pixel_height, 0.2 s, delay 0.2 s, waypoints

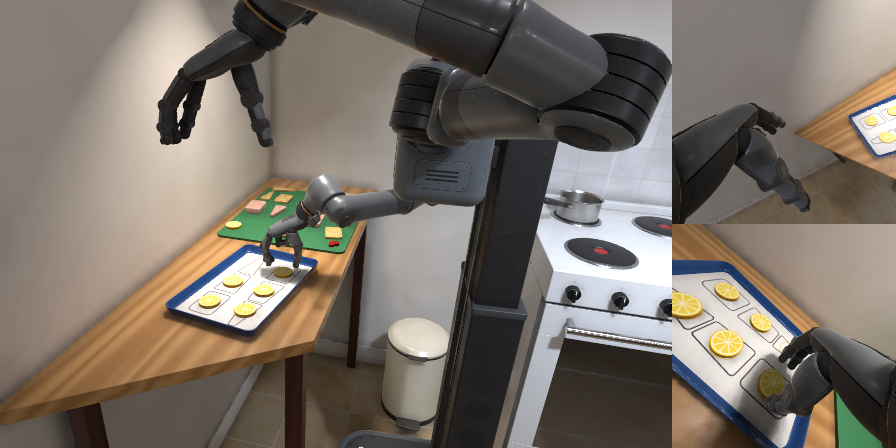R -112 561 1044, 1 100 -1, -98 1 22, 53, tips 16 12 124, 27 81 125, 6 80 124, -13 42 60. L -146 138 604, 1 100 0, 99 -1 -15, 96, tips 17 13 122, 29 -106 123, 6 -107 125, -18 -107 121. Base. Camera 603, 2 40 92, 100 -5 0

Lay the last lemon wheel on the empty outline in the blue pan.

R266237072501520500503t500499500i500502500m500502500r500499506 L221133464500500501500 B500500500
